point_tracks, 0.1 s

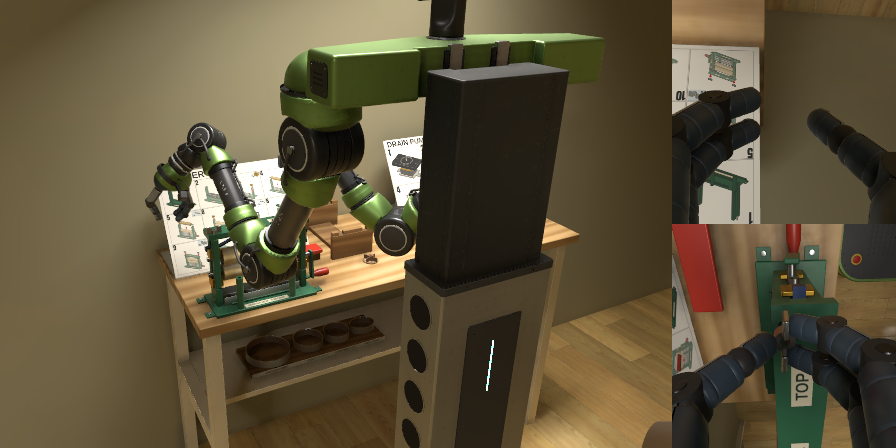R -105 -59 1616, 1 93 37, 52 31 -80, 5, tips 0 -13 145, 12 10 146, -12 8 147. L -430 -25 1565, -26 77 59, -88 7 -47, 30, tips 0 24 146, 12 -23 147, -12 -23 147. Base. Camera 840, 1 -92 -40
0: (294.0, 157.0, 1.572)
1: (293.2, 199.6, 1.626)
2: (297.6, 202.2, 1.606)
3: (0.000, -0.013, 0.145)
4: (0.012, 0.010, 0.146)
5: (-0.012, 0.008, 0.147)
10: (172.3, 175.3, 1.495)
11: (157.8, 213.9, 1.554)
12: (177.3, 212.8, 1.577)
13: (0.000, 0.024, 0.146)
14: (0.012, -0.023, 0.147)
15: (-0.012, -0.023, 0.147)
base: (0.000, 0.000, 0.000)

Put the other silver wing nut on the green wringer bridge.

0: (293.9, 158.7, 1.575)
1: (293.5, 201.4, 1.626)
2: (297.2, 203.5, 1.610)
3: (0.000, -0.008, 0.143)
4: (0.012, 0.005, 0.144)
5: (-0.012, 0.002, 0.144)
10: (172.3, 175.3, 1.495)
11: (157.8, 213.9, 1.554)
12: (177.2, 212.8, 1.577)
15: (-0.012, -0.022, 0.147)
